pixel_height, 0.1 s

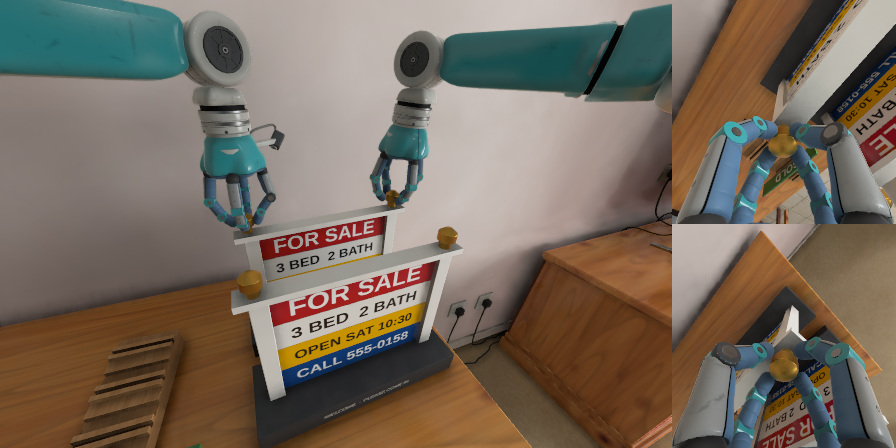R 111 175 440, -9 100 5, 32 7 -94, 30, tips 0 -22 123, 22 0 123, 0 22 123, -22 0 123. L -143 175 338, 0 100 0, 98 0 22, 21, tips 0 16 123, 18 0 122, 0 -18 123, -17 0 123. Base. Head -12 29. Camera 442, 0 48 88, 100 0 0

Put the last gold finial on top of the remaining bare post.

R392192268496500492501t500500501i500500500m500500500r500500500 L244217267500500500485t499488494i486499493m496516492r517499491 B500500500
